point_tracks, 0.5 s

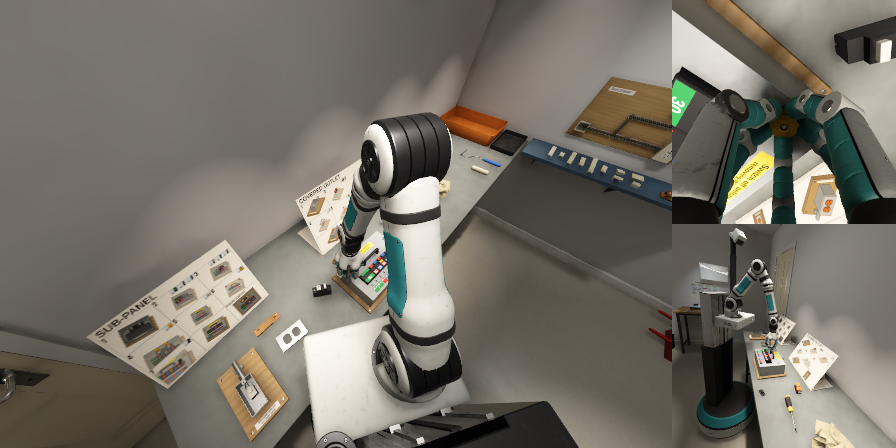R 48 187 892, 0 63 77, -51 -66 55, 19, tips 0 -17 146, 16 -6 146, 12 13 146, -11 14 146, -17 -5 146. Base. Camera 921, 0 -64 -77
0: (348.4, 253.9, 0.800)
1: (349.8, 273.7, 0.882)
2: (344.5, 266.1, 0.903)
3: (0.000, -0.017, 0.146)
4: (0.016, -0.006, 0.146)
5: (0.012, 0.013, 0.146)
6: (-0.011, 0.014, 0.146)
7: (-0.017, -0.005, 0.146)
base: (0.000, 0.000, 0.000)

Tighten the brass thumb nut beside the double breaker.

0: (348.3, 253.4, 0.801)
1: (345.6, 271.9, 0.886)
2: (348.4, 267.1, 0.900)
3: (0.000, 0.003, 0.133)
4: (-0.012, 0.004, 0.126)
5: (-0.009, -0.008, 0.127)
6: (0.007, -0.008, 0.128)
7: (0.011, 0.001, 0.126)
